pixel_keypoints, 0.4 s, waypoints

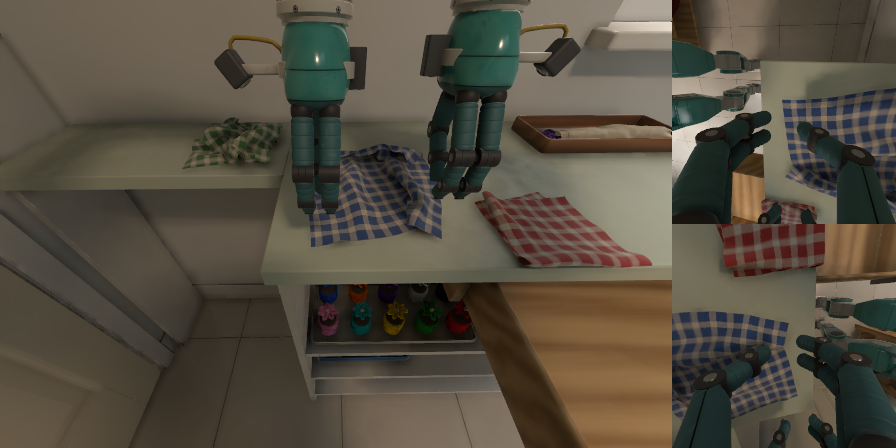R 126 -54 292, 0 83 56, 0 56 -83, 28, tips 0 -23 145, 12 22 147, -12 22 146. L -17 -37 282, -1 83 55, 0 -55 83, 28, tips 0 23 146, 12 -22 147, -12 -22 146. Base. Head 0 44. Camera 1045, 0 -72 -69

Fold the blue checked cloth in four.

R635286552599444537614473526t500500500i500500500m500500500 L482305546486464531484497518t500500500i500500500m500500500 B500500500
